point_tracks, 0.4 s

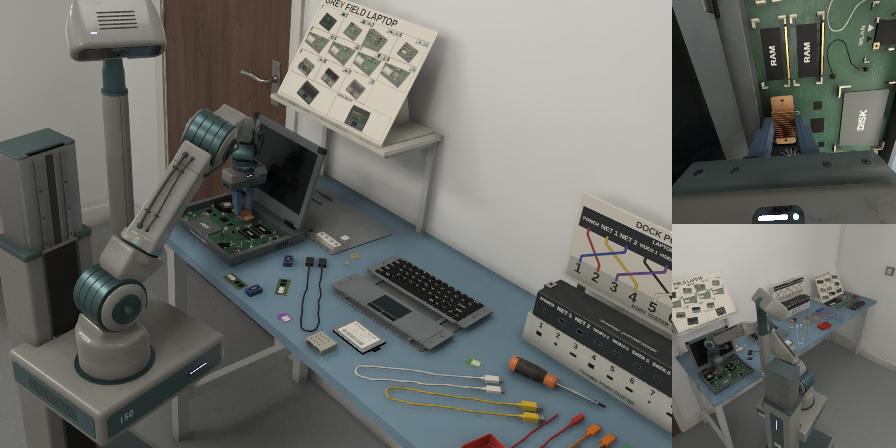R -249 -42 2050, -8 87 48, -76 26 -60, 27. Base. Camera 1013, 8 -87 -48
0: (243.2, 166.8, 1.992)
1: (249.5, 205.3, 2.064)
2: (234.9, 209.7, 2.036)
base: (0.000, 0.000, 0.000)

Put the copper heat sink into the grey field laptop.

0: (243.3, 169.5, 1.997)
1: (248.4, 208.2, 2.066)
2: (236.3, 211.8, 2.043)
